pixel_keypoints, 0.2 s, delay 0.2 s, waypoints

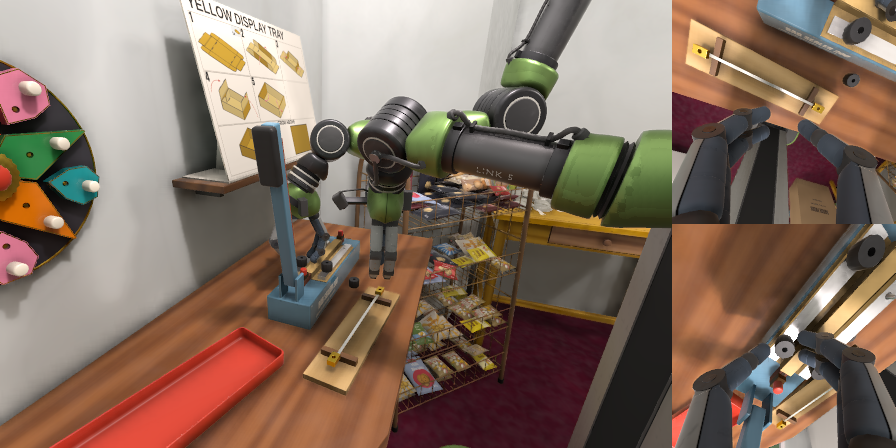R -72 65 677, 3 93 37, 92 -17 36, 30, tips 0 -24 146, 12 23 147, -12 23 147. L 77 69 574, -2 94 35, 9 -35 93, 30, tips 0 24 145, 12 -23 146, -12 -23 146. Base. Camera 382, 2 -94 -35

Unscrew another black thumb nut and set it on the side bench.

R461462499456548502474542497t500505500i500495500m500491500 L548459499542550495543567503t500500500i500500500m500500500 B499500500
